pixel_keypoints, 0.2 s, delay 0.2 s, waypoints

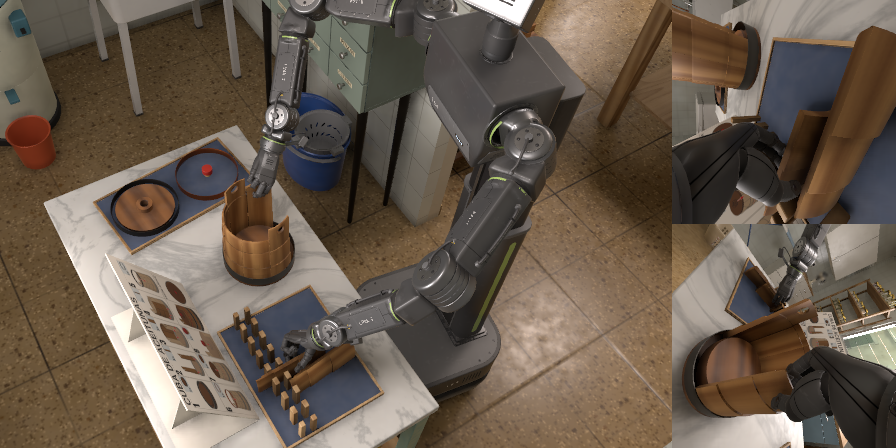R -198 -83 1837, -44 57 70, 0 78 -63, 1, tips 12 32 104, 20 45 106, 5 46 105, -9 36 47, -18 35 42. L -97 326 1692, -37 87 34, 52 50 -69, 21, tips 12 -22 105, 20 -56 105, 5 -56 105, -9 -34 55, -18 -33 50. Base. Camera 1637, 6 -58 -82

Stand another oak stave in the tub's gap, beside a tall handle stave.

R440409504422450502422455505t509544465i492472483m498476483r500500500l501499501 L477645502463717500454697503t500500500l500500498 B500500500
